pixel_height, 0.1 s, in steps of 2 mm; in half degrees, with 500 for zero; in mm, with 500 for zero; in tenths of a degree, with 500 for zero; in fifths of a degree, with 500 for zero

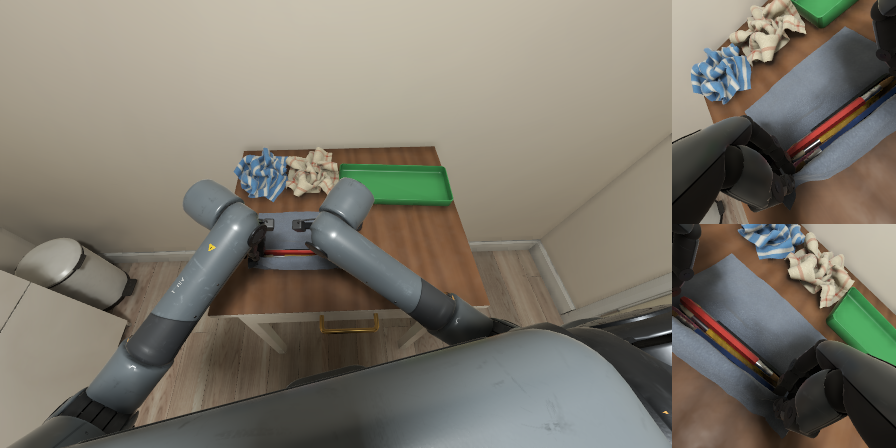R 4 583 298, 3 91 -41, -5 41 91, 0, tips 18 44 120, 25 59 123, 6 57 123, -13 56 121. L -191 581 294, 0 91 -41, 1 -41 -91, 0, tips 17 -44 121, 25 -58 124, 6 -57 123, -13 -54 121. Base. Head -13 56. Camera 1438, 0 83 55, 100 0 0

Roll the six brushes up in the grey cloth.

R336250428494500500500t501506498i500494498m500499500r500500500 L256252428494500500500t502488495i499509496m500503499r500500500 B500500500
